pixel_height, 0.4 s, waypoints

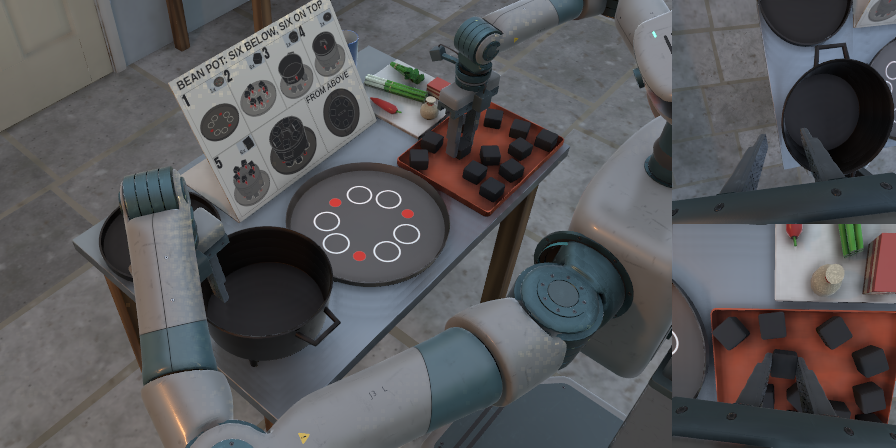R 264 1009 1146, 0 100 1, 76 0 65, 37. L -197 875 628, 8 99 9, 66 -13 74, 54. Base. Camera 1040, 0 74 67, 100 0 0

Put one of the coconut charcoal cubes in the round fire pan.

R440139081500482500464 L203307165500501499500 B500500500
